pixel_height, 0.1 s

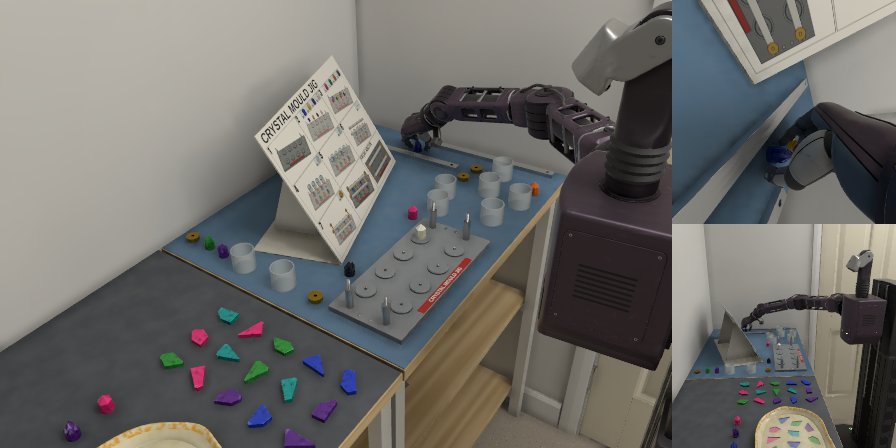R 164 744 1408, 23 88 42, -88 0 47, 18, tips 12 18 105, 13 60 106, 6 37 62, -9 34 55, -18 33 49. Base. Camera 759, -3 57 82, 100 6 0

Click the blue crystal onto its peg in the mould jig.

R417145016500500500493t500505500i500494500m500500499r500500500l501499501 B500500500
